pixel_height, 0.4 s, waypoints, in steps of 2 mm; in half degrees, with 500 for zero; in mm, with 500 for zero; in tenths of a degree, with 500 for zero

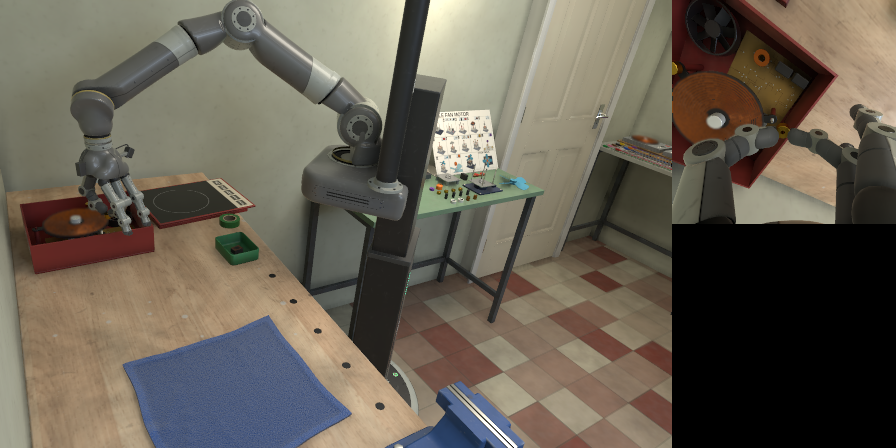R -503 617 1124, 4 100 -2, 90 -5 -44, 10, tips 0 -19 158, 30 95 177, 0 15 160, -30 94 176. Base. Camera 1615, 5 46 89, 99 -12 0

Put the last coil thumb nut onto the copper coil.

R100223484500491501490t500506497i500500500m500490495r500500500 B500500500
